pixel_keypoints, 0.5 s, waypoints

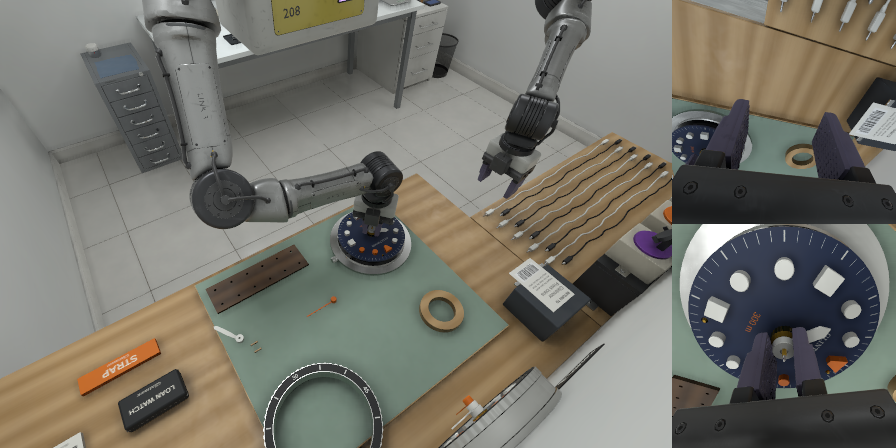R 90 6 888, -2 64 77, 97 21 -15, 19. L 374 -97 826, -1 64 77, 63 60 -49, 60. Base. Camera 756, 2 -64 -77

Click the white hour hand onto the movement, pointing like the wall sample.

R540456509530505507539508510
